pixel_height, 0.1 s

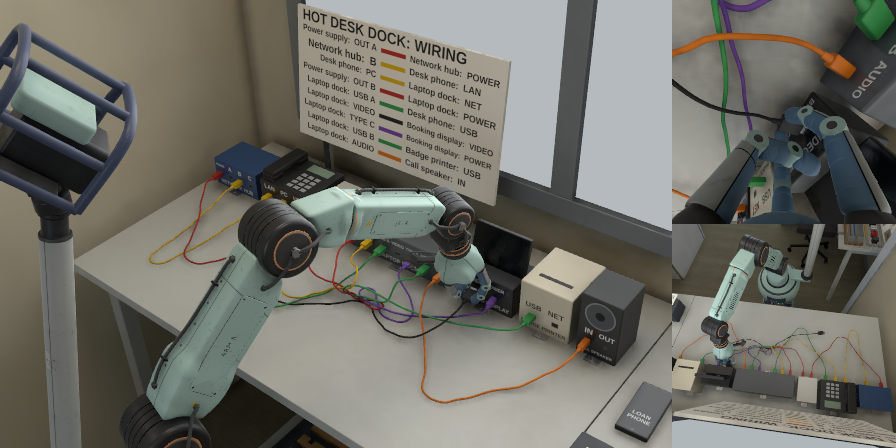R 184 1138 1326, 18 96 21, 66 -27 70, 24, tips 0 28 103, 15 1 147, -16 5 148. Base. Camera 1179, -4 58 81, 100 7 0

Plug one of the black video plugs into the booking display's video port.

R465295039504501499485t500500500i477502490m525500489 B500500500
